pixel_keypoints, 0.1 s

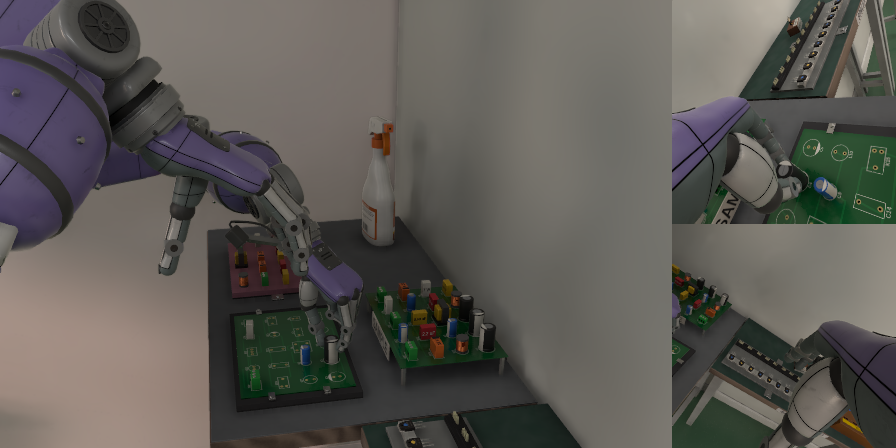R -95 32 632, 1 93 37, 99 -6 14, 96, tips 15 -12 123, 21 106 124, 4 106 125, -13 107 122. L -7 163 959, 2 93 36, -82 -19 53, 5, tips 18 -34 123, 15 -63 125, 7 -45 63, -10 -43 55. Base. Camera 546, -1 -93 -37

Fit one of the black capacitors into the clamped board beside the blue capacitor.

R390361501335556501461544501 L493572506488682507498688509t502472488i506531486m500500500r500500500 B500500500
